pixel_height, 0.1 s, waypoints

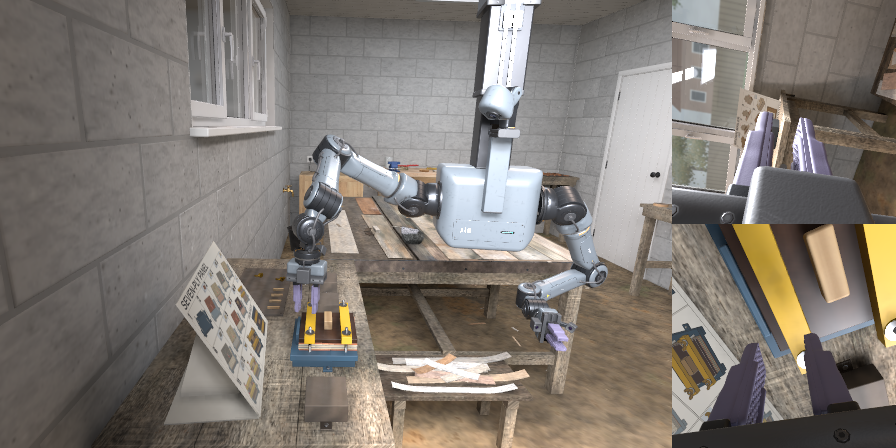R -65 456 953, -1 100 -4, 98 0 -17, 34. L 649 577 1016, -14 1 -99, -1 100 1, 20. Base. Camera 597, 1 24 97, 100 -3 0

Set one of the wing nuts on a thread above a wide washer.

R299292143493485501520 L559341019500500500500 B500500500
